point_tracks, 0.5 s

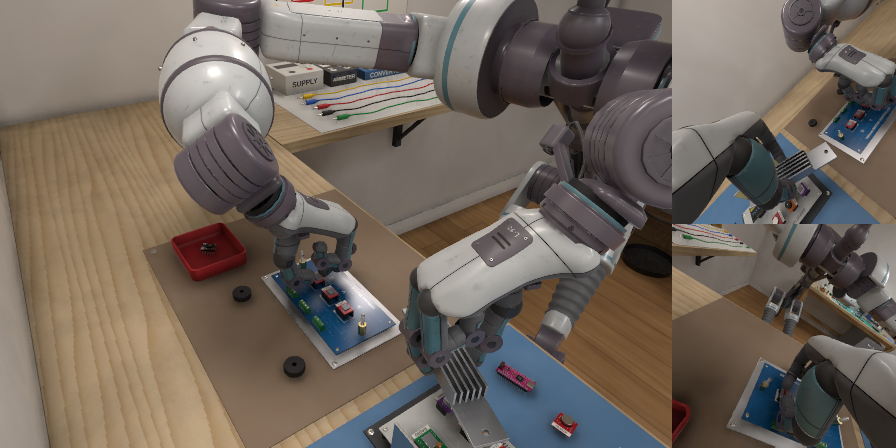R -26 80 679, -1 83 56, 88 -26 40, 1, tips 21 41 133, 27 71 136, 8 56 79. L 113 129 458, -1 83 56, 97 -13 21, 15, tips 22 -33 153, 23 -81 155, 9 -56 79. Camera 1322, 2 -82 -57
0: (316.8, 208.5, 0.612)
1: (310.7, 280.3, 0.675)
2: (324.0, 275.8, 0.683)
3: (0.021, 0.041, 0.133)
4: (0.027, 0.071, 0.136)
5: (0.008, 0.056, 0.079)
10: (472.3, 258.3, 0.390)
11: (466.6, 351.0, 0.461)
12: (433.9, 357.6, 0.454)
13: (0.022, -0.033, 0.153)
14: (0.023, -0.081, 0.155)
15: (0.009, -0.056, 0.079)

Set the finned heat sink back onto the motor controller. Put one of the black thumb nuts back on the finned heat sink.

0: (317.1, 209.5, 0.611)
1: (309.4, 281.9, 0.673)
2: (326.2, 276.2, 0.684)
3: (0.022, 0.036, 0.133)
4: (0.026, 0.076, 0.136)
10: (472.5, 258.3, 0.390)
11: (459.9, 352.4, 0.460)
12: (441.1, 356.2, 0.455)
13: (0.025, -0.060, 0.145)
14: (0.028, -0.055, 0.146)
